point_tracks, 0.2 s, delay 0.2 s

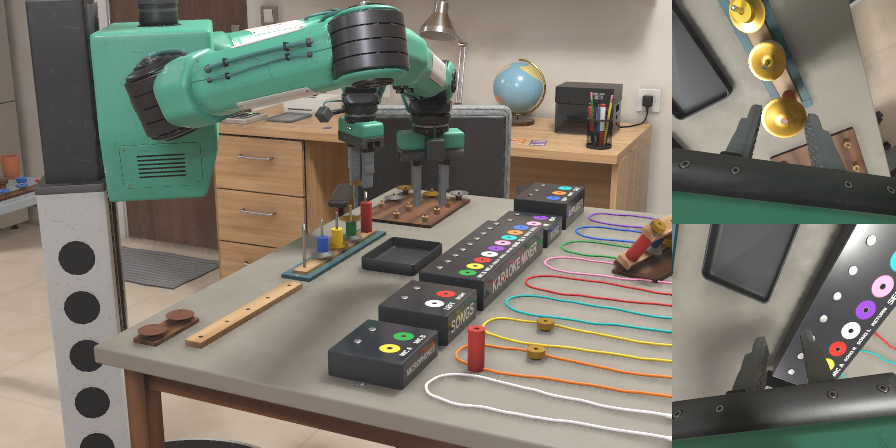R 167 -46 1681, 2 96 27, 99 -5 11, 34. L 51 -92 1924, 2 96 28, -44 -24 86, 45. Base. Camera 569, -2 -96 -27
0: (429.4, 130.4, 1.648)
1: (413.9, 198.0, 1.678)
2: (443.7, 196.5, 1.684)
10: (359.4, 119.3, 1.890)
11: (352.7, 174.6, 1.952)
12: (367.6, 181.0, 1.896)
base: (0.000, 0.000, 0.000)

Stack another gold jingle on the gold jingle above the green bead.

0: (429.5, 130.0, 1.648)
1: (414.1, 197.6, 1.678)
2: (443.9, 196.1, 1.684)
10: (348.0, 132.0, 1.856)
11: (342.7, 188.7, 1.912)
12: (355.7, 194.3, 1.865)
